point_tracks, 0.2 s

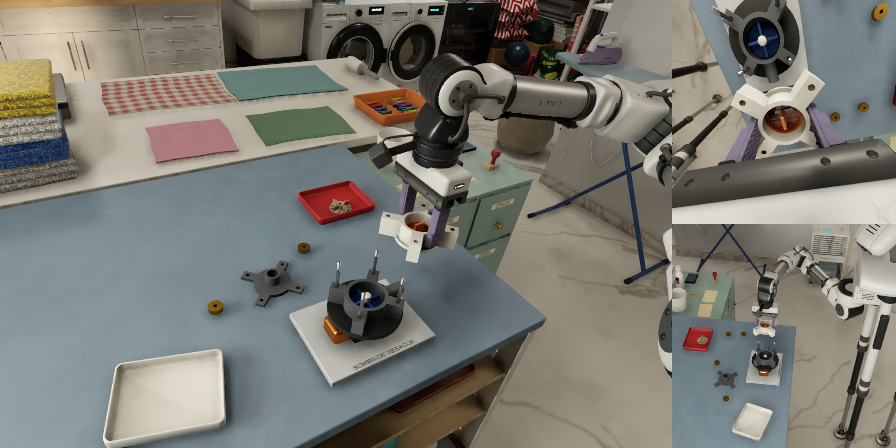R 130 5 682, -7 80 59, -49 -55 68, 58. Base. Camera 582, 7 -80 -60
0: (433.2, 157.7, 0.611)
1: (433.7, 240.1, 0.655)
2: (402.9, 212.7, 0.708)
base: (0.000, 0.000, 0.000)

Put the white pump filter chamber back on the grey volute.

0: (406.9, 166.5, 0.580)
1: (407.3, 250.2, 0.628)
2: (380.6, 224.5, 0.674)
